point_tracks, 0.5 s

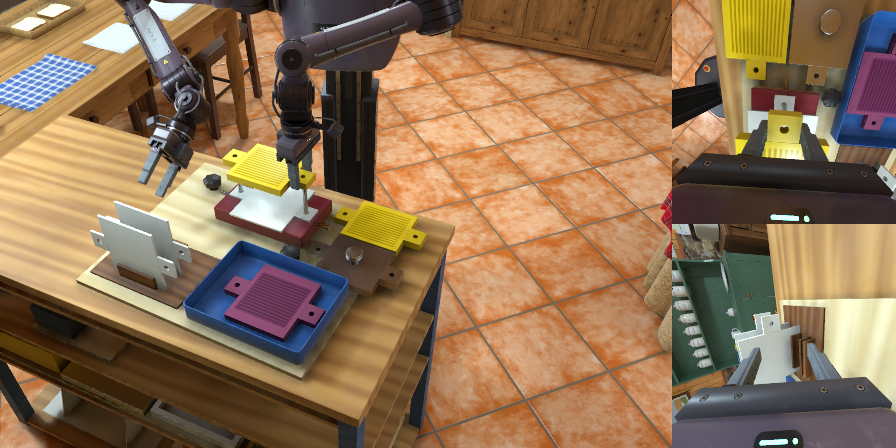R -415 -88 1484, -39 89 -23, 25 34 91, 66. L -77 -104 1451, 2 74 67, -45 60 -66, 44. Base. Camera 1052, -2 -75 -67
0: (175.3, 138.4, 1.511)
1: (142.1, 176.7, 1.445)
2: (161.1, 191.5, 1.523)
10: (297.0, 130.6, 1.370)
11: (293.1, 184.2, 1.430)
12: (307.1, 168.2, 1.472)
base: (0.000, 0.000, 0.000)

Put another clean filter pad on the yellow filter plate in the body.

0: (163.6, 165.5, 1.536)
1: (125.9, 188.9, 1.439)
2: (138.8, 213.8, 1.506)
10: (297.4, 130.5, 1.370)
11: (294.4, 182.6, 1.433)
12: (306.0, 169.3, 1.467)
